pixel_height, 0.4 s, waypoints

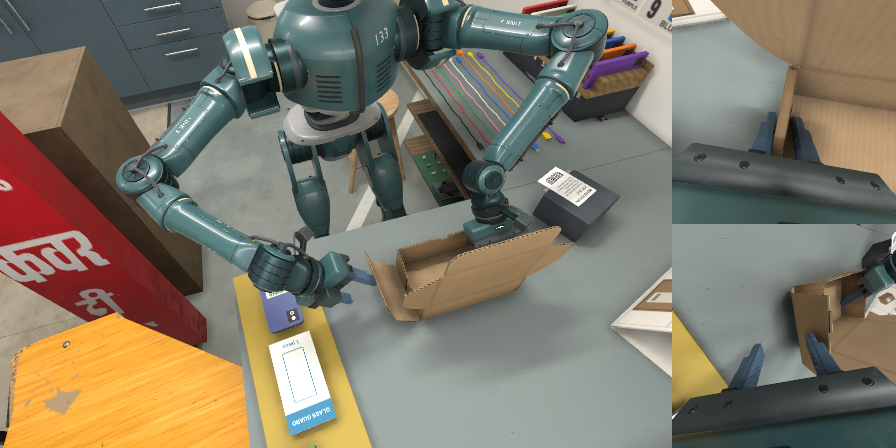R -4 649 307, 64 75 16, 72 -66 24, 58. L 308 702 375, 29 81 -50, -95 17 -27, 24. Base. Camera 724, -6 81 58, 100 7 0

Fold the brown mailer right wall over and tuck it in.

R382282071500500479510 L501267014498500500499 B500500500
